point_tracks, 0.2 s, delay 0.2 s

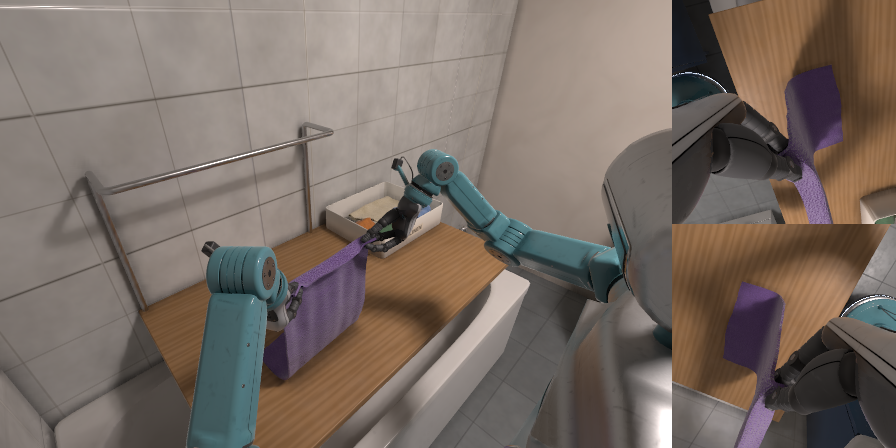R 73 39 764, -88 46 -11, 32 75 58, 0, tips 13 37 126, 21 49 125, 4 50 126. L -82 124 624, 29 -18 94, 9 -97 -22, 0, tips 14 -42 126, 22 -54 126, 4 -51 127. Base. Camera 762, -1 -86 -51
0: (411.5, 216.0, 0.778)
1: (365.7, 236.9, 0.758)
2: (368.0, 243.1, 0.770)
3: (0.013, 0.037, 0.126)
4: (0.021, 0.049, 0.125)
5: (0.004, 0.050, 0.126)
10: (258.9, 318.2, 0.512)
11: (291.6, 284.3, 0.622)
12: (290.9, 294.2, 0.627)
13: (0.014, -0.042, 0.126)
14: (0.022, -0.054, 0.126)
15: (0.004, -0.051, 0.127)
base: (0.000, 0.000, 0.000)

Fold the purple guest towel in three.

0: (413.4, 218.2, 0.776)
1: (368.0, 240.3, 0.757)
2: (370.4, 246.5, 0.769)
3: (0.017, 0.056, 0.119)
4: (0.020, 0.040, 0.121)
5: (0.005, 0.045, 0.123)
10: (261.5, 322.5, 0.511)
11: (294.7, 288.6, 0.622)
12: (293.9, 298.7, 0.626)
13: (0.016, -0.059, 0.120)
14: (0.021, -0.044, 0.122)
15: (0.005, -0.044, 0.124)
